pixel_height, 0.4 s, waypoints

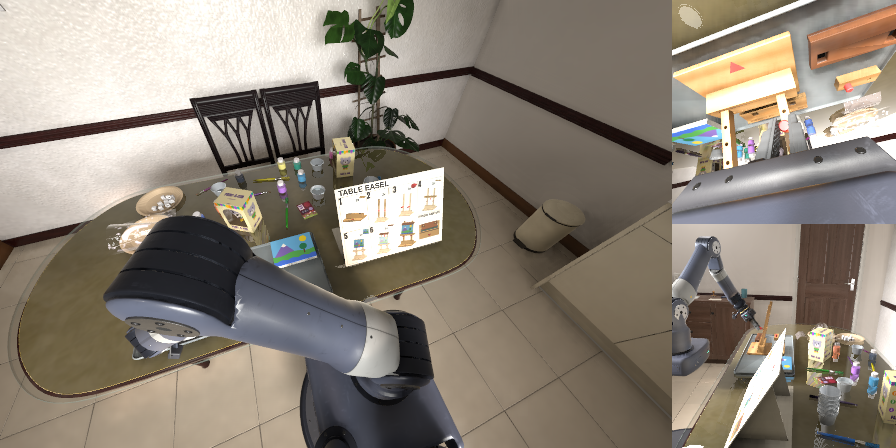R -393 642 245, -20 78 60, -95 0 -32, 14. Base. Camera 769, 0 78 63, 100 0 0

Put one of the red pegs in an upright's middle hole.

R200296126500500500486 B500500500
